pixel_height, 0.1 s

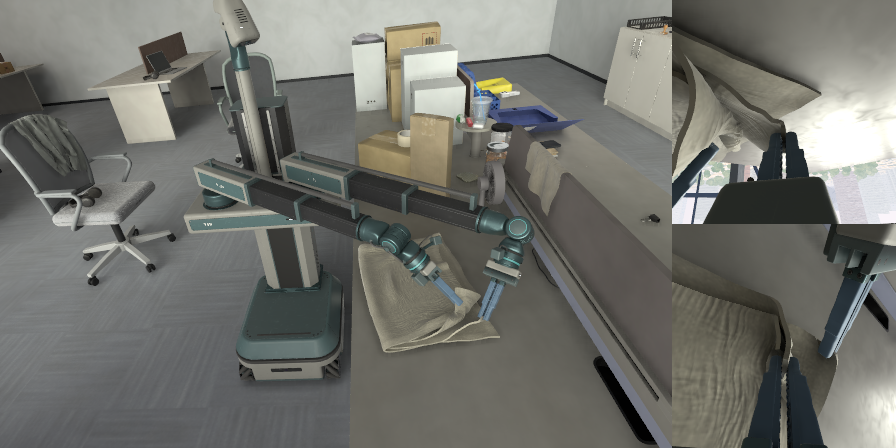R 246 788 817, 64 70 -32, 22 -56 -80, 5. L 302 789 758, -48 70 -52, 74 1 -67, 3. Camera 848, -6 53 85, 99 10 0

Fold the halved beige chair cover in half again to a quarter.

R455307033500500500495 L483321032500500500501
